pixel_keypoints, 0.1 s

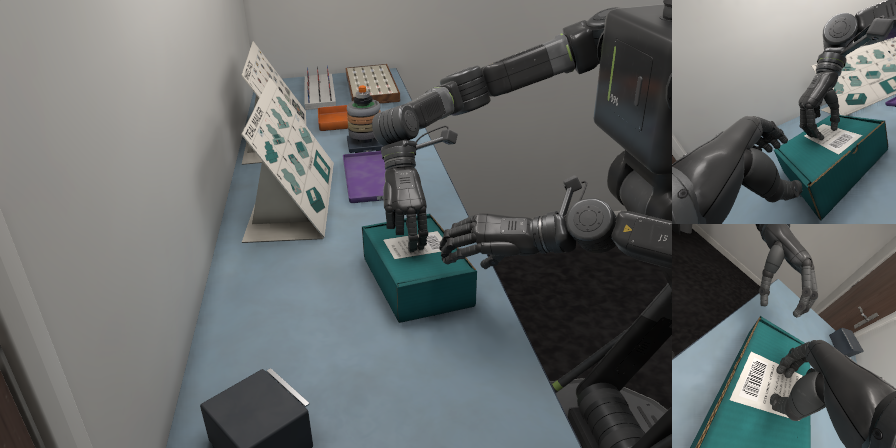R 152 28 1213, 8 87 48, 6 48 -88, 32, tips 15 24 124, 24 69 125, 6 72 126, -10 40 66, -21 39 60. L 230 52 1089, -36 53 77, 90 41 14, 60, tips 15 -9 125, 21 -84 125, 4 -84 126, -13 -84 122, -27 -87 109. Base. Camera 1617, -8 -87 -48

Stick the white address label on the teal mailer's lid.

R582437504582511502586529507t500500500i500500500m501499500r500500500l500500500 L662493469649564470609540478t500500500i500500500m500500500r500501500l500501500 B500500500
